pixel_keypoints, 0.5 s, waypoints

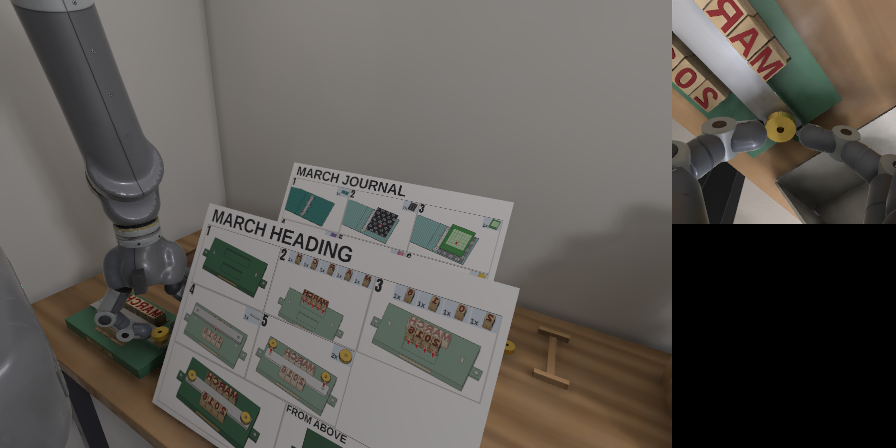R -291 180 609, -2 91 42, 96 -11 28, 26, tips 0 -26 158, 30 116 164, 0 23 160, -30 121 160. Base. Camera 1265, 2 -91 -42

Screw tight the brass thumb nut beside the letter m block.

R311565501314668484335646517t500500500i500508493m500500500r500504497 B500500500
